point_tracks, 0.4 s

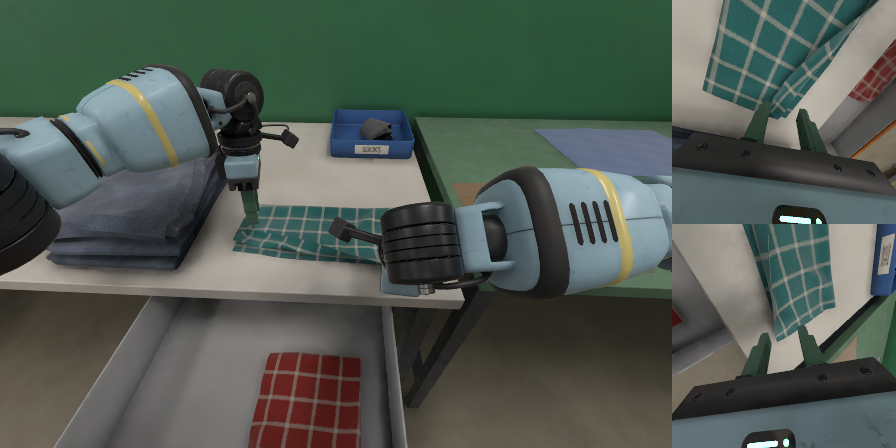R 96 55 468, 7 17 98, 10 -98 16, 38. L -162 -24 533, -2 83 55, 19 54 -82, 37. Base. Head 0 42. Camera 1233, 0 -74 -67
0: (402.9, 250.1, 0.350)
1: (389.8, 272.3, 0.464)
2: (392.1, 238.2, 0.473)
10: (241.5, 150.1, 0.467)
11: (251.1, 218.3, 0.510)
12: (252.8, 203.4, 0.557)
base: (0.000, 0.000, 0.000)
head: (0.000, 0.733)

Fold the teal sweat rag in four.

0: (396.7, 263.3, 0.359)
1: (385.5, 277.8, 0.475)
2: (388.1, 244.3, 0.481)
10: (246.0, 159.1, 0.487)
11: (249.6, 224.6, 0.525)
12: (257.8, 211.2, 0.572)
head: (-0.003, 0.732)
